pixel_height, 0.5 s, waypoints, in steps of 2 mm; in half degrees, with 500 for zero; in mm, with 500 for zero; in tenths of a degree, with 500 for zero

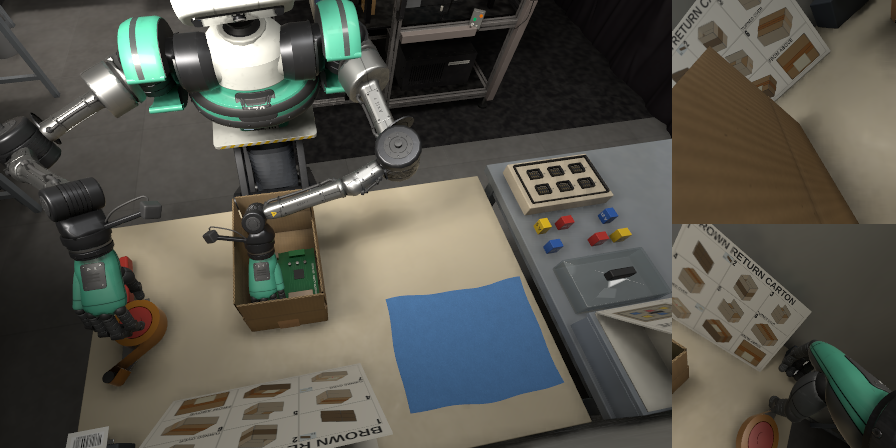R -348 644 208, 0 100 -1, 17 -1 -98, 40, tips 15 20 124, 21 74 126, 4 74 125, -12 74 122, -28 76 109. L -169 873 311, 1 100 -1, -12 1 99, 23, tips 15 -28 124, 20 -66 126, 4 -66 125, -13 -65 121, -27 -67 109. Base. Camera 1711, 0 86 51, 100 0 0

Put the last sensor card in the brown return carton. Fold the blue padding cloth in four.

R136308533500500500501t500500500i500500500m500499500r500500500l500500500 L263293431500500500499t500501500i501500500m500500500r500500500l500499500 B500500500
